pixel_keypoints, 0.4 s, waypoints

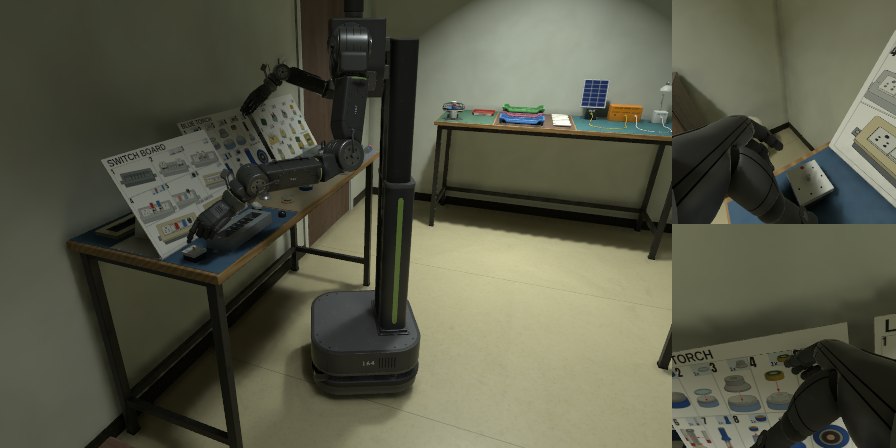R -358 -484 1827, -28 86 -43, -75 9 66, 81, tips 13 -10 103, 18 89 104, 3 90 105, -11 90 102, -24 88 86. L -355 26 1167, -46 64 61, 53 -36 77, 50, tips 12 3 104, 12 -82 105, 6 -36 62, -8 -33 55, -18 -33 50. Base. Camera 567, -1 -92 -40

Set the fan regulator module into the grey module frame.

R424294500421320500406330500 L376476501372516496354530500t501500500i501500500m500500500r500500500l500500500
